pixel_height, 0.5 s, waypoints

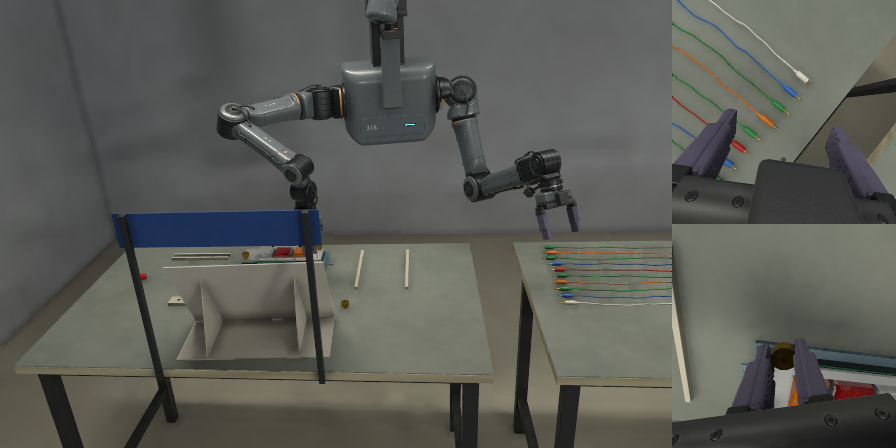R -150 858 1746, 0 100 1, -98 0 -19, 23. L 606 771 1582, 16 91 -39, -93 0 -37, 94. Base. Camera 958, -3 40 91, 100 7 0

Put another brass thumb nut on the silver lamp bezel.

R313243099500412499491 L560230187 B500500500
